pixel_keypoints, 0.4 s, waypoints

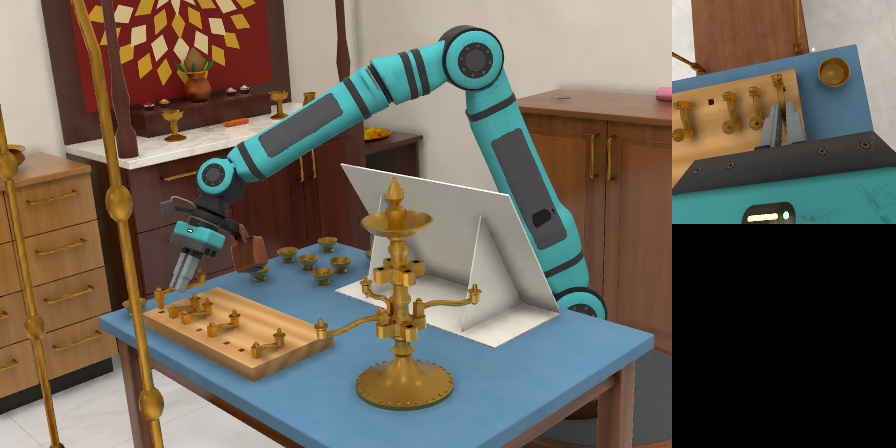R -310 120 1653, -36 92 -14, -70 -17 70, 8. Base. Camera 642, -7 -95 -29

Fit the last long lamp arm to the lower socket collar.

R343471493337560490328559483 B500500500
